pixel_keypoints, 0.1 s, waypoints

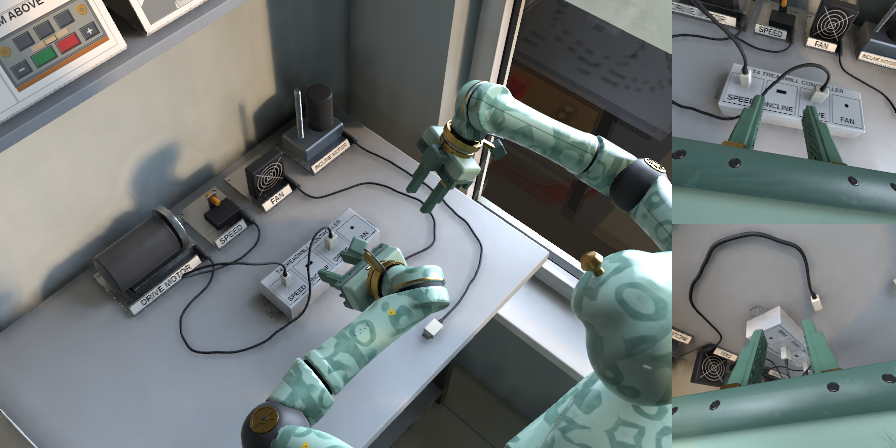R 151 -48 1333, -42 68 60, 45 73 -51, 40. L 1 72 1258, -59 -13 80, 70 -58 42, 42. Base. Camera 1162, -1 -59 -81

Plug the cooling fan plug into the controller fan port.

R619386499575442499591477499 L510610450487586461460623460 B500500500
